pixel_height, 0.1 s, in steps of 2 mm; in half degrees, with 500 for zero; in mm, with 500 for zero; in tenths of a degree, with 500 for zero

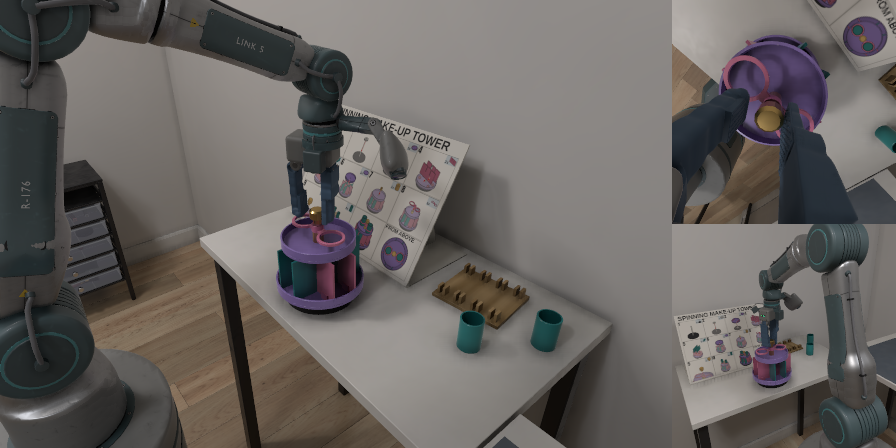R -28 395 735, -1 100 1, 92 1 -38, 37. Base. Camera 1370, -1 49 87, 100 2 0

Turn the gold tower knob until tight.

R324214488 B500500500
